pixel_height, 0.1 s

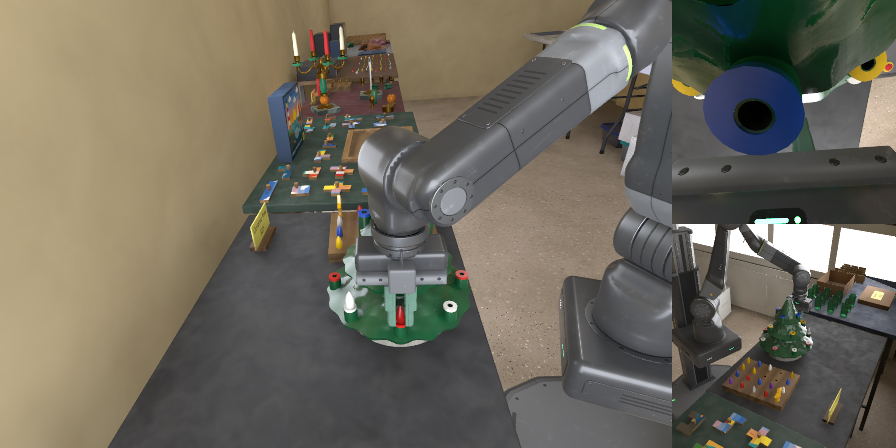R 56 384 394, 0 100 0, 100 0 -9, 12. Base. Camera 478, -5 50 86, 100 9 0

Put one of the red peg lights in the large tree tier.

R399314095500500500516 B500500500
